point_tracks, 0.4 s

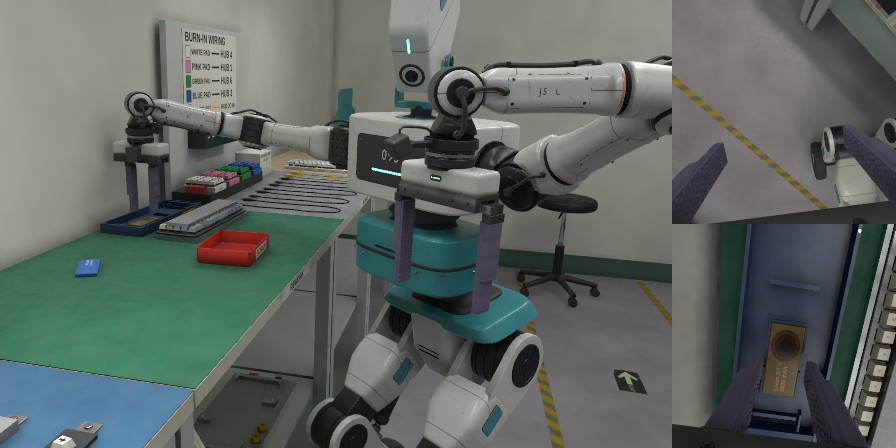R -488 -41 1522, -3 97 25, 97 9 -24, 45. L 140 85 811, -4 97 25, -63 -21 74, 128. Base. Camera 403, 3 -97 -25
0: (140.7, 159.9, 1.492)
1: (131.8, 205.8, 1.529)
2: (154.5, 207.9, 1.514)
10: (445.3, 199.3, 0.781)
11: (399.2, 270.9, 0.866)
12: (482.7, 303.0, 0.756)
base: (0.000, 0.000, 0.000)

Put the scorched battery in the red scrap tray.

0: (140.7, 162.1, 1.494)
1: (131.5, 207.8, 1.531)
2: (154.2, 210.1, 1.516)
